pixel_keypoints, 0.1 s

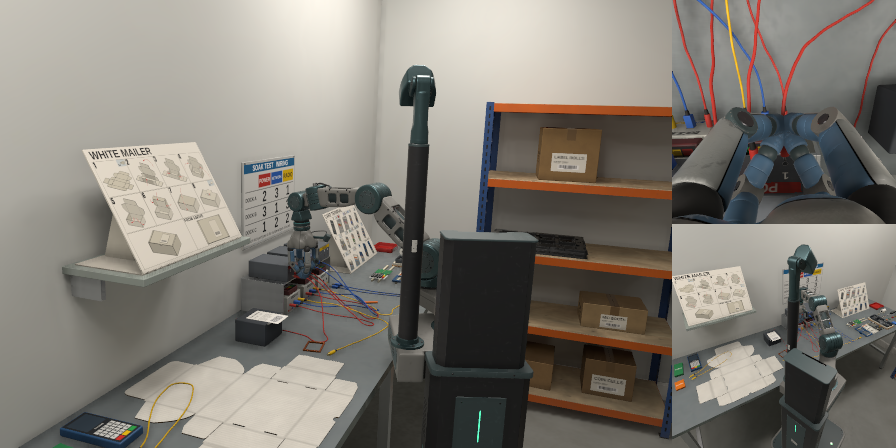R -115 176 1998, 3 98 17, -93 9 -36, 0, tips 0 -8 157, 9 0 157, 0 8 158, -9 0 158. Base. Camera 731, 3 -98 -20

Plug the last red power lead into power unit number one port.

R465524501471572502463573500t500536470i451500448m500450447r551500447 B500500500
